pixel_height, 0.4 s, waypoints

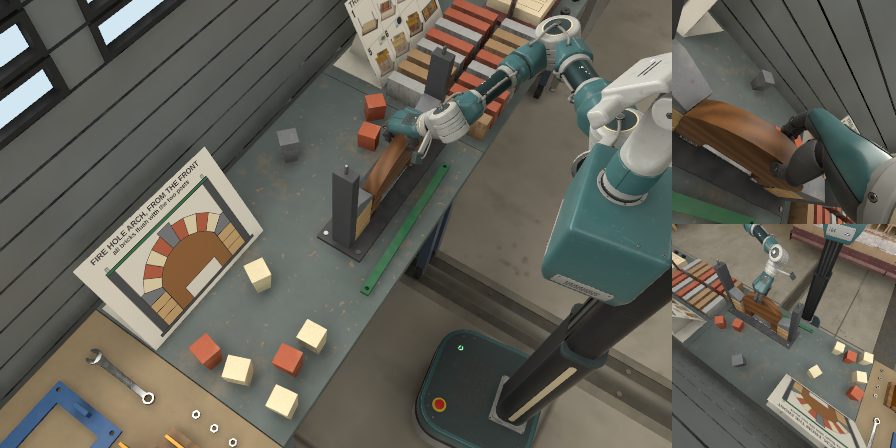R 174 1152 933, 6 97 24, -84 -8 54, 34, tips 16 22 124, 24 71 126, 6 71 125, -10 43 56, -22 41 51. Base. Camera 1369, 0 86 51, 100 -1 0

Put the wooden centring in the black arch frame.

R396139218497500495485t501532489i498483495m500485494r500499500l500500500 B500500500
